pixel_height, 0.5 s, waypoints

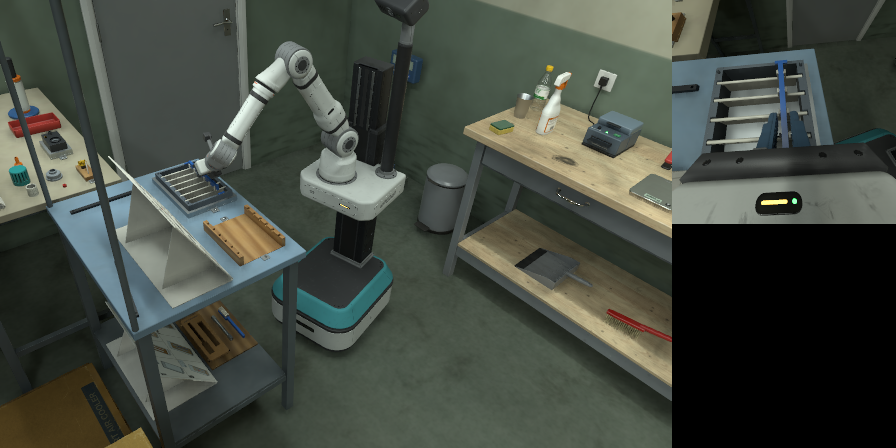R -407 1007 1582, -46 70 54, 76 0 65, 17. Base. Camera 1071, 4 60 80, 100 -7 0

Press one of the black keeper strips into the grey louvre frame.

R192163099496482510510
